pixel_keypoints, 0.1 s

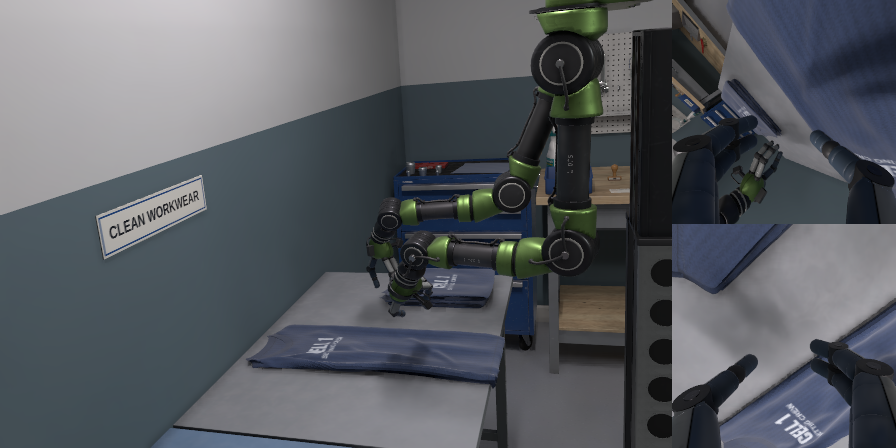R 148 185 2025, 14 97 18, 60 5 -80, 57, tips 0 -38 145, 12 36 147, -12 36 146. L 201 208 1753, 25 45 86, -75 65 -12, 57, tips 0 38 146, 12 -37 146, -12 -37 147. Base. Camera 805, -9 -97 -25

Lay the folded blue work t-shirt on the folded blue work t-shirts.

R540539488535595489557600488t500500500i500500500m500501500 L557594507553640502580615501t500500500i500500500m500499500 B500500500
